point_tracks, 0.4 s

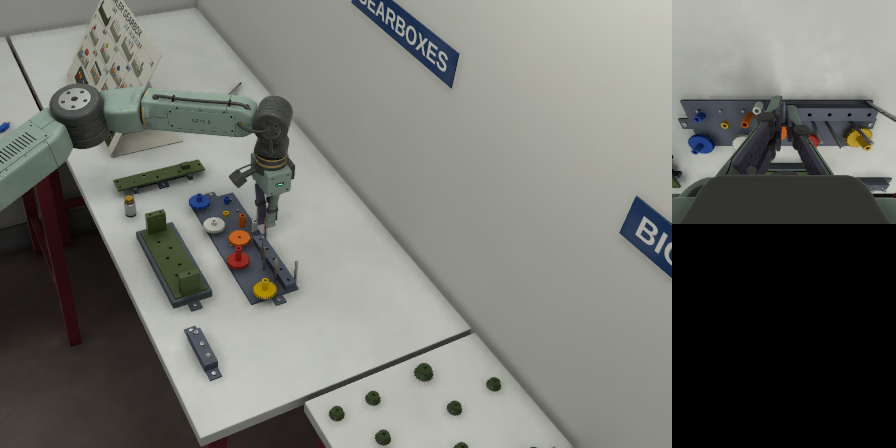R -141 -13 1591, -9 75 66, 48 61 -63, 4. Base. Camera 1921, 9 -75 -66
0: (269.7, 171.3, 1.512)
1: (265.2, 213.3, 1.599)
2: (270.2, 220.3, 1.584)
base: (0.000, 0.000, 0.000)

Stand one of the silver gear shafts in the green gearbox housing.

0: (255.6, 151.9, 1.475)
1: (252.3, 196.6, 1.560)
2: (256.4, 202.4, 1.547)
